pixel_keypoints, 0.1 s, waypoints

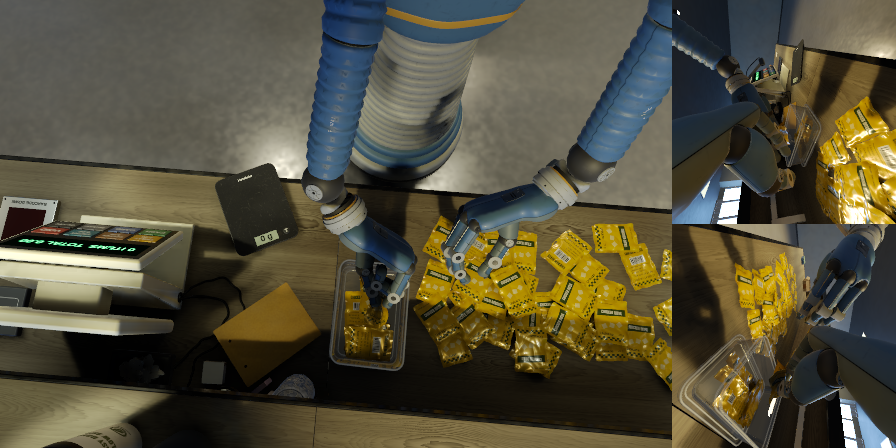R 93 168 974, -9 88 46, 99 11 -2, 0, tips 27 72 197, 29 99 199, 11 72 101, -19 69 89. L 303 93 961, -14 88 45, 99 13 6, 30, tips 26 -47 198, 37 -102 200, 7 -103 200, -22 -104 194. Camera 1124, 0 -23 -97

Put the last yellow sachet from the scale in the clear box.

R545548562532611558544613558t501507498i501492498m500500500r500500501 L651491500646564501622559500t500500500i500500500m500500500r500500500
